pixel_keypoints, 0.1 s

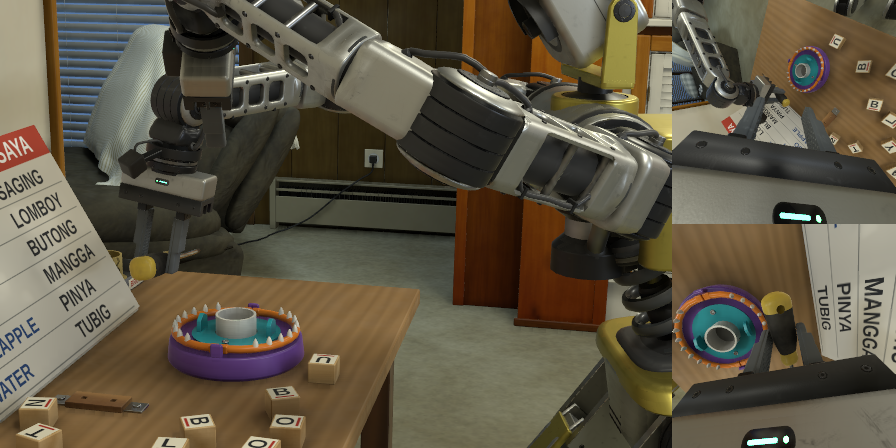R -231 46 1421, -19 96 21, -95 -23 20, 33. L -127 -117 1181, -1 55 83, 0 83 -55, 52. Base. Camera 522, 1 -97 -25

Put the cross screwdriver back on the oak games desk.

R325467505325603512295588511 L372219500 B500500500
